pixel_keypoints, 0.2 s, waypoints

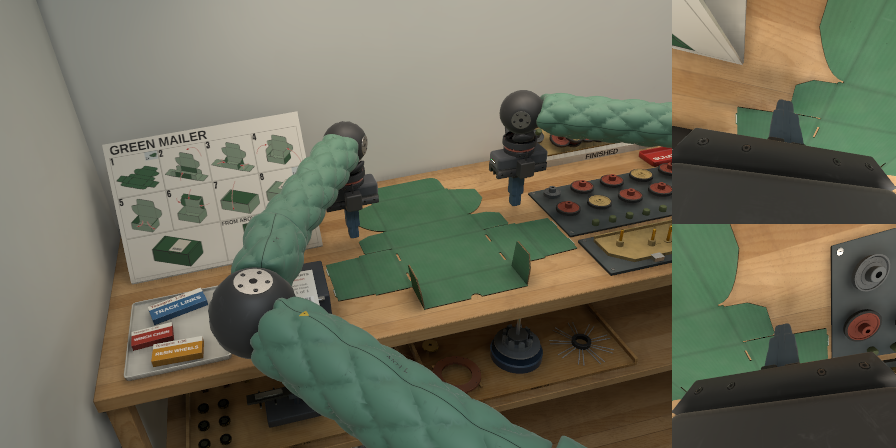R 399 -55 1349, 9 83 54, 97 -19 12, 0. L 38 15 1304, 10 83 55, 97 -19 12, 0. Base. Camera 777, -10 -83 -55

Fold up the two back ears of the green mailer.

R679391502 L512438502523508502511512501 B500500500
